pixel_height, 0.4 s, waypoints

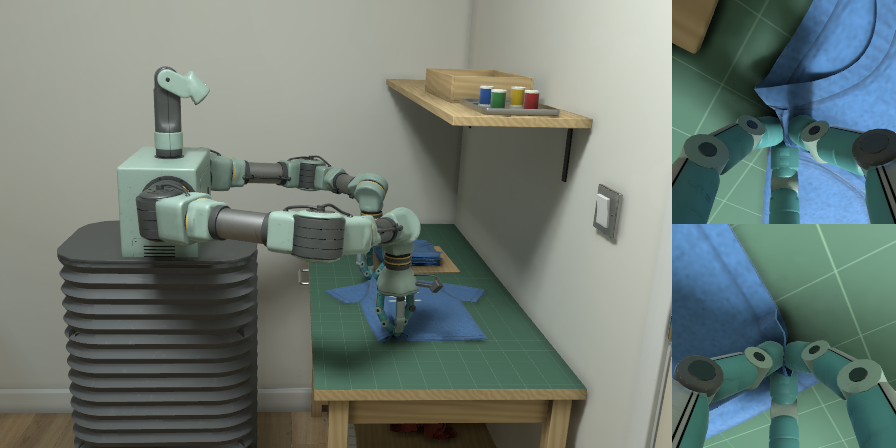R 156 643 1390, 4 100 0, -81 3 -59, 1, tips 0 -8 147, 6 4 148, -9 6 147. L 117 642 1737, 5 100 0, 91 -4 -41, 2, tips 0 11 147, 7 -4 148, -7 -4 147. Base. Camera 672, 1 28 96, 100 -3 0

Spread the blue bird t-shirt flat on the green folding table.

R401313065501500490532t500526482i468481471m531482474 L375261066501500490529t500474483i468519470m530517473 B500500500
